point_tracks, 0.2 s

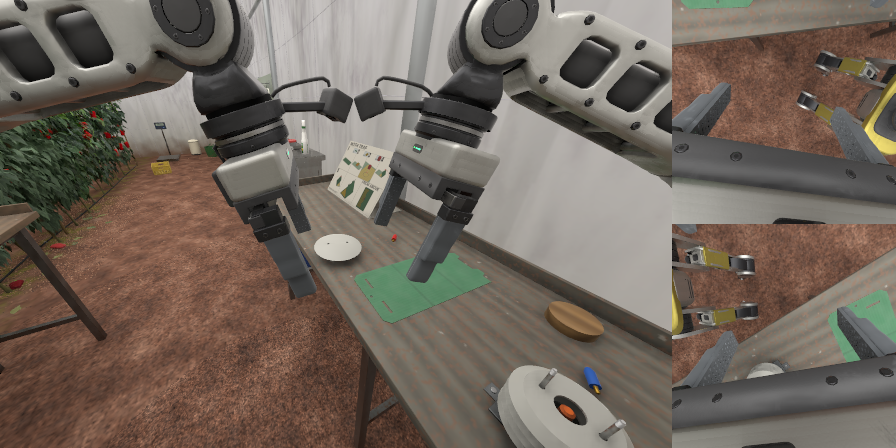R 78 19 281, -27 86 43, -14 -48 87, 110. L -40 28 266, 27 83 50, 14 48 -87, 110. Base. Camera 459, 0 -88 -48
0: (442.6, 140.2, 0.229)
1: (421.7, 272.5, 0.224)
2: (380.8, 214.9, 0.337)
10: (256.3, 146.1, 0.206)
11: (301.7, 286.4, 0.209)
12: (300.7, 221.2, 0.322)
base: (0.000, 0.000, 0.000)

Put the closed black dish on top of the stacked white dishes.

0: (443.4, 140.1, 0.229)
1: (422.2, 272.8, 0.224)
2: (381.2, 214.8, 0.337)
10: (257.0, 145.9, 0.206)
11: (302.3, 286.7, 0.209)
12: (301.1, 221.2, 0.322)
base: (-0.015, -0.002, 0.118)
